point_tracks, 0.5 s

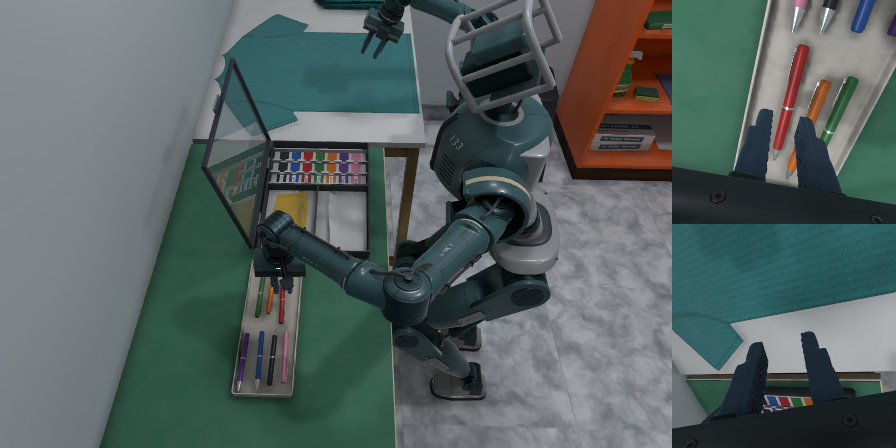R 103 -524 1718, -38 57 73, 92 34 22, 30. L -122 147 1304, -1 65 76, -100 0 -2, 20. Base. Camera 1148, 0 -66 -75
0: (386.7, 17.7, 1.630)
1: (361.6, 47.3, 1.712)
2: (376.3, 53.9, 1.723)
10: (278.7, 254.7, 1.214)
11: (273.3, 286.6, 1.304)
12: (290.8, 286.5, 1.305)
base: (0.000, 0.000, 0.000)

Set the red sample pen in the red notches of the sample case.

10: (278.6, 254.7, 1.214)
11: (273.3, 286.6, 1.304)
12: (290.8, 286.5, 1.305)
base: (-0.001, -0.008, -0.003)
